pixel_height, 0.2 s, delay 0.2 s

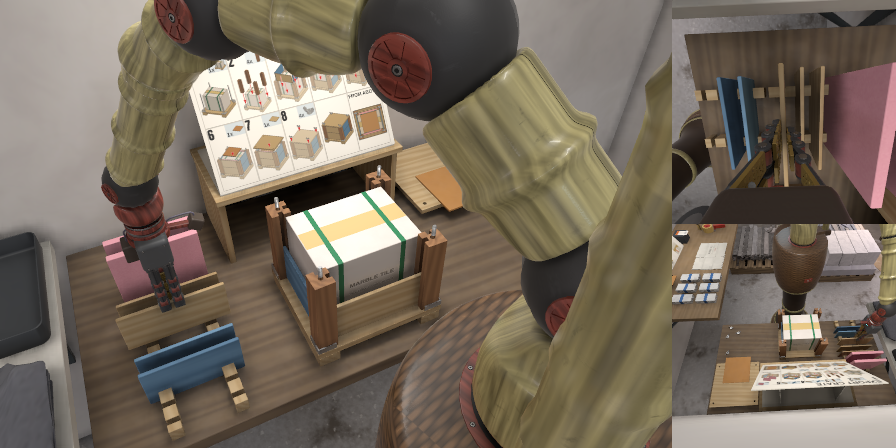R -331 779 669, -1 100 1, -43 -1 90, 7. Base. Camera 917, -2 67 74, 100 3 0

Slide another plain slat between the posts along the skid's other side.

R159253250500500500499 B500500500
